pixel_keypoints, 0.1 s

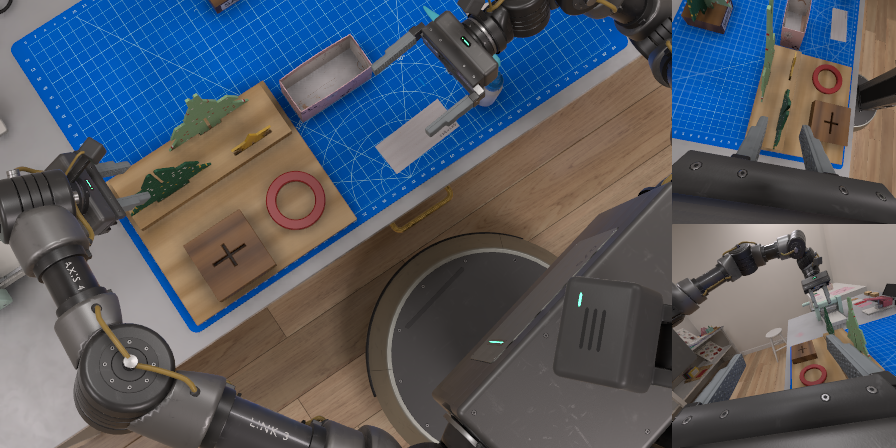R 99 -178 1180, -78 63 0, -61 -75 25, 110. L -300 -59 1232, 44 -18 88, 56 82 -11, 44. Base. Camera 1415, -1 -12 -99

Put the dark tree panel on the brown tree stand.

R635229500 L237457500307465500284412500 B500500500
